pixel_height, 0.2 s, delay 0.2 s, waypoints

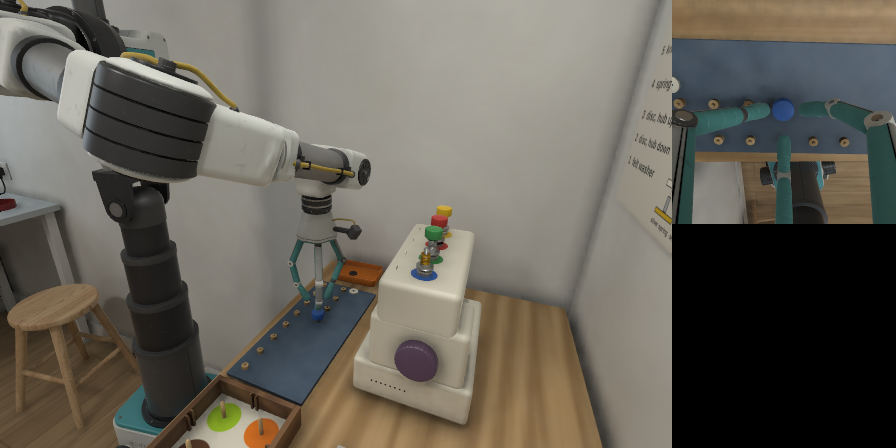R -37 432 661, 0 100 -1, -81 -1 -59, 35, tips 0 -24 199, 21 12 200, -21 12 200. Base. Camera 500, 0 36 93, 100 -1 0

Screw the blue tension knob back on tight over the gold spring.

R316301059501500499499i500500500m500500500 B500499500
